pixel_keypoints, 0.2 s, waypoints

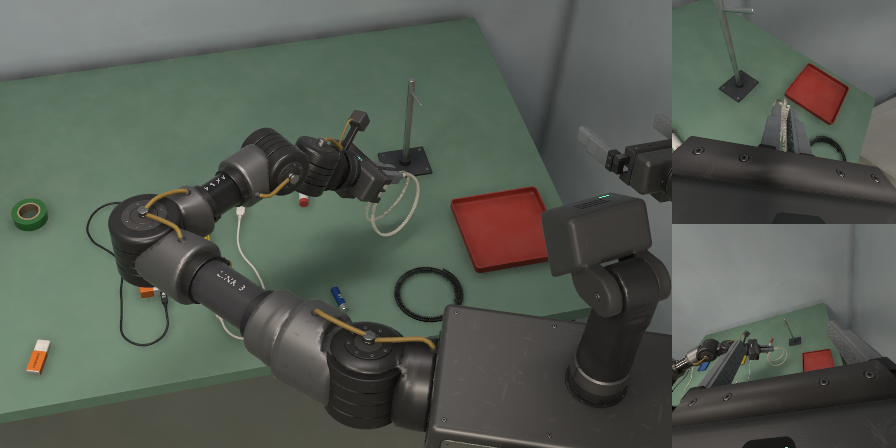R 380 -123 1473, -39 -51 77, 92 -17 35, 110. L 92 -83 1874, 63 2 77, 61 61 -51, 10. Camera 2336, 1 -65 -76

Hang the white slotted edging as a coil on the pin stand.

R842423500745369500825349500 L531375493580398493572385492
